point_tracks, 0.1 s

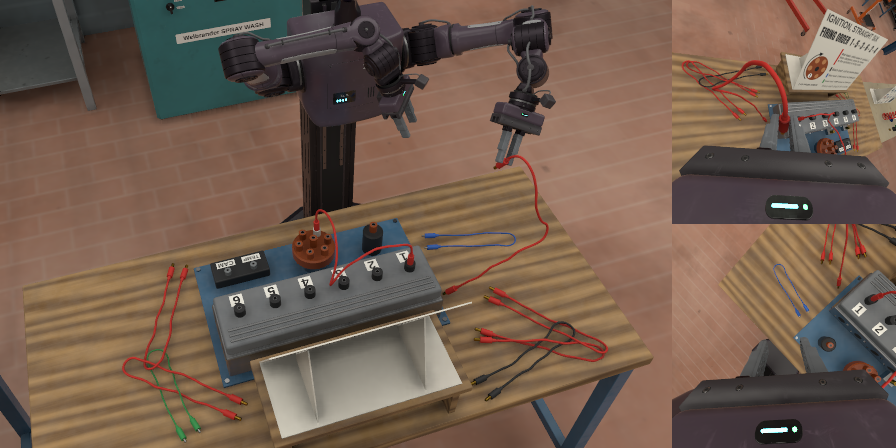R 183 -249 1838, 37 64 67, -36 77 -53, 46. L 392 -151 1686, -28 95 11, -91 -24 -33, 14. Base. Camera 1590, 1 -65 -76
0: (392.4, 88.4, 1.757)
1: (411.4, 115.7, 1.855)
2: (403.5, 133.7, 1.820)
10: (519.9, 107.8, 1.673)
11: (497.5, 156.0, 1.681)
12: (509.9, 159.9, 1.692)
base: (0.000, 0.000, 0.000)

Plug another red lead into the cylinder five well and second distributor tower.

0: (397.1, 106.4, 1.804)
1: (419.4, 135.5, 1.889)
2: (409.3, 151.9, 1.854)
10: (518.9, 93.2, 1.679)
11: (499.2, 142.0, 1.688)
12: (507.1, 144.4, 1.691)
